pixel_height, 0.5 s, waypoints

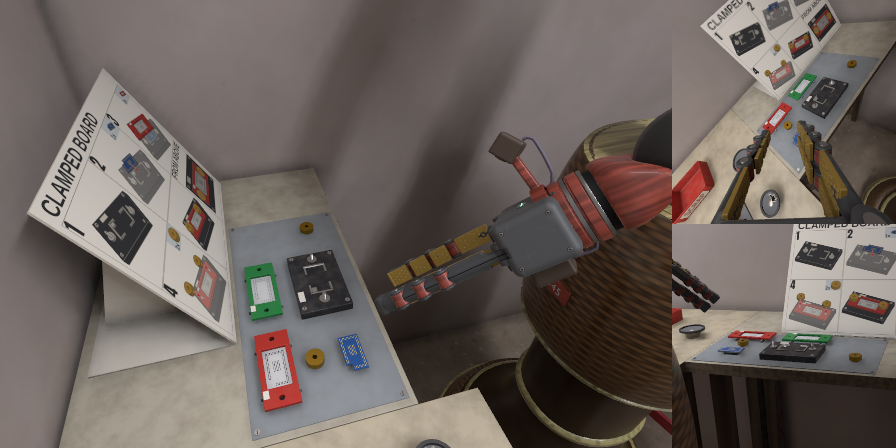R 75 341 306, -73 67 11, 46 38 80, 44. Camera 492, 0 63 78, 100 0 0

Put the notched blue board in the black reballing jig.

R366317087467540452493
